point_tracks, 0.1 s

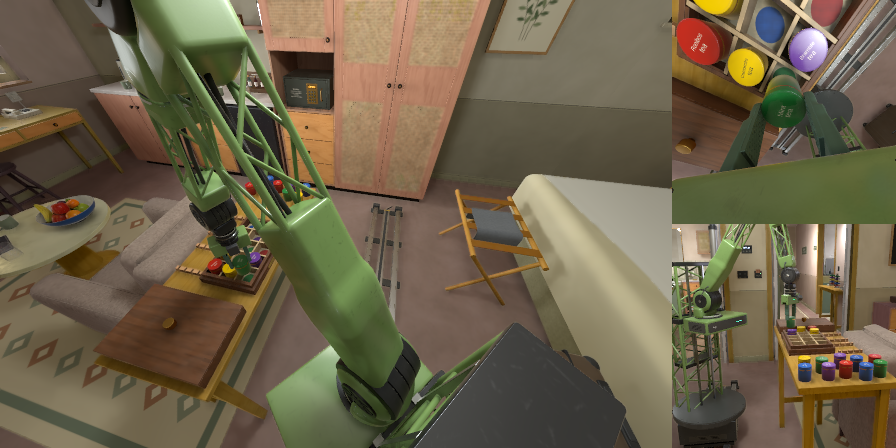R -330 134 776, 0 71 70, 86 -36 37, 49. Base. Camera 754, 0 -72 -70
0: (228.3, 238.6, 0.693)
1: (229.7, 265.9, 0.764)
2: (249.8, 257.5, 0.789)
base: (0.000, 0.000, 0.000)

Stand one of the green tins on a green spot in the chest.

0: (228.9, 240.0, 0.696)
1: (231.6, 266.5, 0.769)
2: (248.9, 259.2, 0.791)
